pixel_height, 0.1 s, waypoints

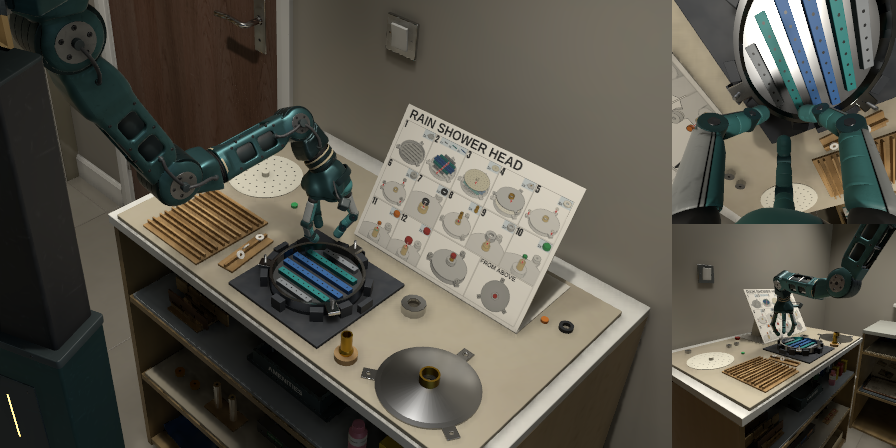R 9 1077 1379, -3 100 -4, -99 -2 15, 39, tips 0 -28 152, 24 14 153, -24 14 153. Base. Camera 1171, 2 61 79, 100 -3 0

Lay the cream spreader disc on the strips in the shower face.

R318217101501494501501t500500501i500500500m500500500 B500500500
